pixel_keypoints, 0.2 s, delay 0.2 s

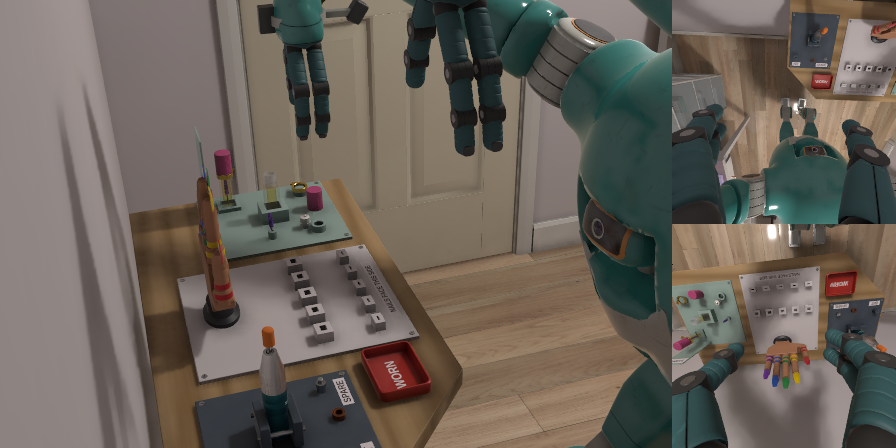R -40 -142 1095, 4 87 49, 22 47 -85, 89, tips 0 -54 145, 12 53 147, -12 53 147. L 91 -103 741, 5 87 49, -25 -46 85, 126, tips 0 75 145, 12 -74 147, -12 -74 147. Base. Camera 1484, -5 -87 -49

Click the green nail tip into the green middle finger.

R469185501465303502485353500t500500500i500500500m500500500 L608117500 B500500500
